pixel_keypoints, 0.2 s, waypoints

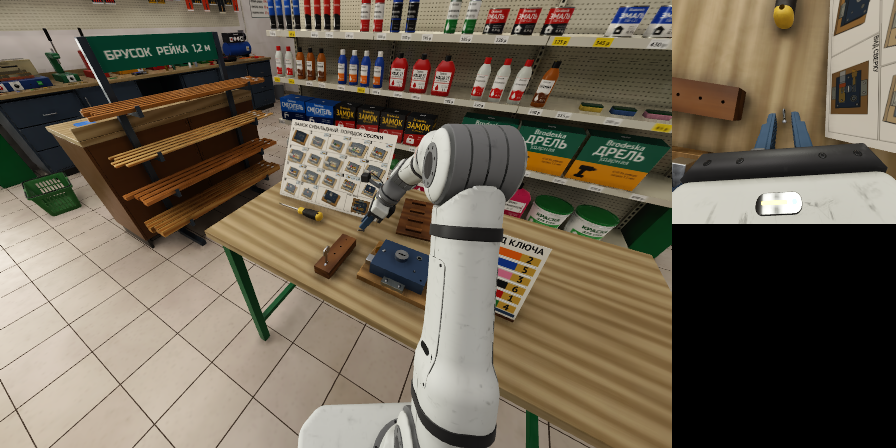R 96 -3 826, -44 59 68, 31 -61 73, 21. Base. Camera 563, 0 -77 -64

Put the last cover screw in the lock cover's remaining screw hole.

R551470508526506505529495505
